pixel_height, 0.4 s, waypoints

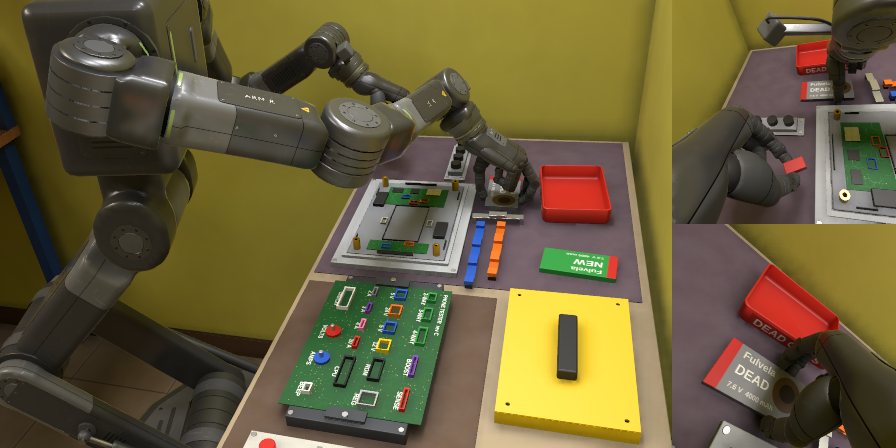R 240 632 1074, 0 100 0, 96 0 -29, 53, tips 15 13 125, 23 81 125, 7 81 125, -10 42 56, -22 42 51. L 61 563 1201, 6 91 -41, -99 0 -16, 2, tips 15 -34 125, 16 -59 126, 7 -45 63, -10 -43 56, -22 -42 51. Base. Camera 636, -5 53 85, 100 10 0

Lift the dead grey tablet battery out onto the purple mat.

R502192006500500500501t500499500i500501500m500501500r500499501l501499500 L395138074500500500498t501491498i502510497m500500500r500500500l501501500 B500500500
